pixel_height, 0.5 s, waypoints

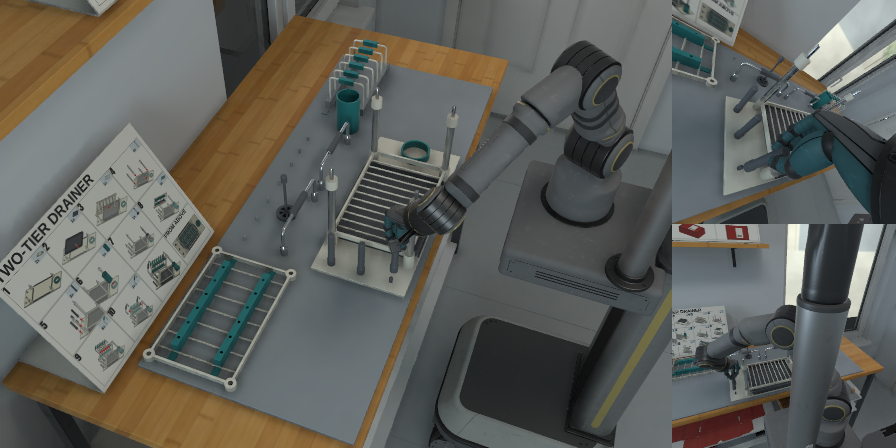R 115 1005 865, 0 100 0, -41 0 91, 6, tips 13 29 104, 20 47 105, 5 48 105. Base. Camera 1141, 0 74 67, 100 0 0

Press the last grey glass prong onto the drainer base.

R395249117500500500494t502514495i498491497m500493497 B500500500
